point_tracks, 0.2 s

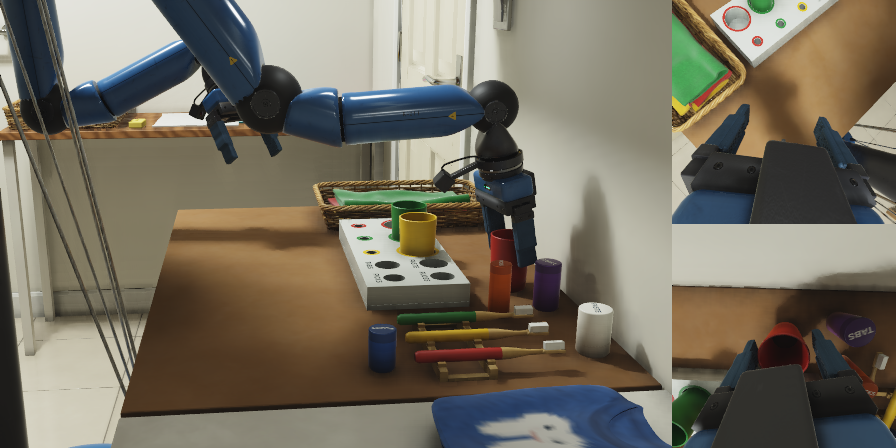R 267 38 1278, 20 92 33, 31 26 -91, 76. L -152 -133 1539, 40 90 -17, -71 19 -68, 94. Base. Camera 447, 0 -96 -27
0: (500.4, 173.6, 1.239)
1: (495.4, 239.2, 1.322)
2: (527.4, 257.4, 1.234)
10: (227.2, 93.1, 1.559)
11: (226.9, 154.5, 1.500)
12: (275.4, 146.6, 1.577)
base: (0.000, 0.000, 0.000)

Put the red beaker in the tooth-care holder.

0: (499.9, 178.6, 1.241)
1: (495.1, 243.7, 1.324)
2: (527.1, 262.2, 1.236)
base: (0.000, 0.000, 0.001)
